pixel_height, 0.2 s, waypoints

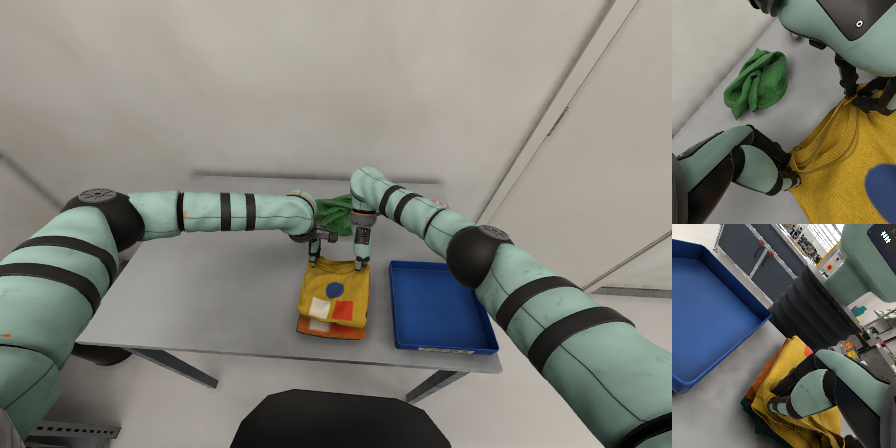R 65 556 355, 0 100 3, -17 3 -98, 1, tips 10 30 105, 16 42 105, 4 45 106. L -61 559 365, -1 91 -41, -12 -41 -91, 0, tips 13 -30 105, 19 -43 106, 4 -42 106. Base. Camera 629, 0 75 66, 100 0 0

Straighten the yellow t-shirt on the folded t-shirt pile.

R361263071500500500499t504519493i500491496m501495497 L313261067t501483494i497510496m500504498 B500500500
